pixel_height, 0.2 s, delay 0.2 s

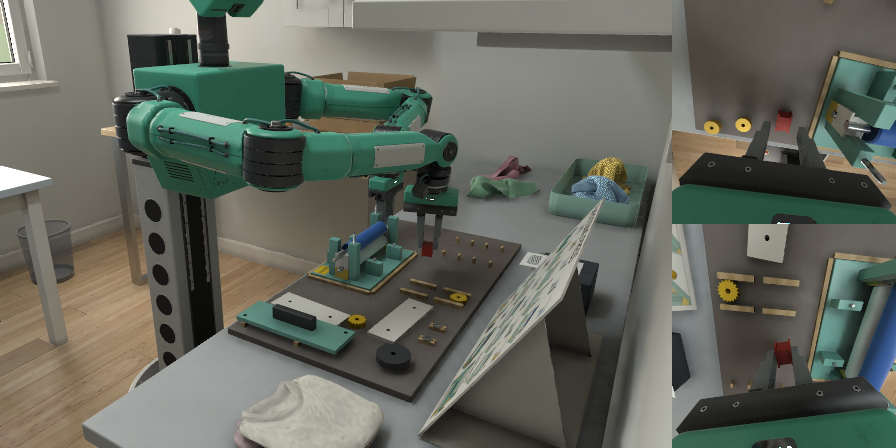R 204 450 1075, 0 100 0, -96 0 27, 22. L 129 480 1294, -1 100 0, -51 -1 -86, 39. Base. Camera 546, 0 36 93, 100 -1 0

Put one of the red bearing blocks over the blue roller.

R396205184500441500478 L384219066 B500500500
